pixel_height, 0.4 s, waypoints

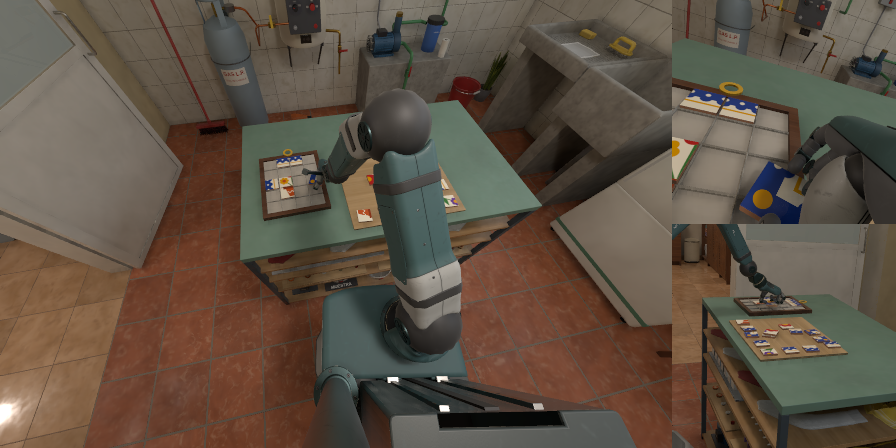R -79 680 594, -40 92 5, 11 -1 99, 29, tips 17 18 108, 16 78 108, 6 45 64. Base. Camera 723, 0 87 50, 100 0 0

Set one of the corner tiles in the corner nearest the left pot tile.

R291190040499481500485t500523491i504476490m500500500 B500500500
